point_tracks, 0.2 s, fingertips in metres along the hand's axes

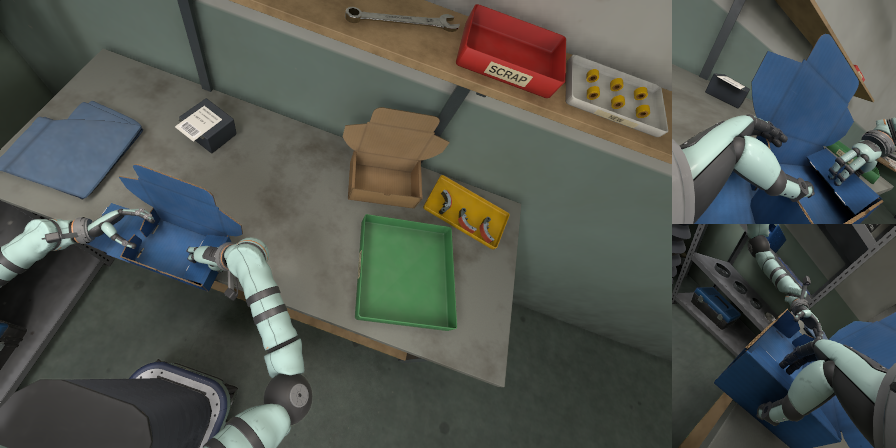R -333 103 853, -30 34 89, -89 -43 -14, 54, tips 13 6 104, 18 71 106, 3 73 106. L -493 21 835, 88 46 11, -39 85 -35, 62, tips 15 -3 105, 18 -76 105, 5 -78 105. Base. Camera 1757, 15 -41 -90
0: (203.6, 250.6, 0.746)
1: (219.4, 268.9, 0.858)
2: (192.3, 257.1, 0.848)
3 thumb: (0.013, 0.006, 0.104)
4 index: (0.018, 0.071, 0.106)
5 middle: (0.003, 0.073, 0.106)
10: (93.9, 209.5, 0.821)
11: (130.0, 245.4, 0.821)
12: (149.3, 217.7, 0.849)
13 thumb: (0.015, -0.003, 0.105)
14 index: (0.018, -0.076, 0.105)
15 middle: (0.005, -0.078, 0.105)
base: (0.000, 0.000, 0.000)

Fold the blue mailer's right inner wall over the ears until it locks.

0: (201.0, 250.6, 0.753)
1: (218.9, 269.1, 0.863)
2: (195.4, 260.0, 0.858)
3 thumb: (0.013, 0.014, 0.104)
4 index: (0.018, 0.069, 0.106)
5 middle: (0.003, 0.071, 0.106)
10: (94.7, 209.8, 0.824)
11: (130.5, 245.7, 0.823)
12: (149.9, 218.0, 0.852)
13 thumb: (0.013, -0.003, 0.104)
14 index: (0.017, -0.077, 0.105)
15 middle: (0.003, -0.077, 0.105)
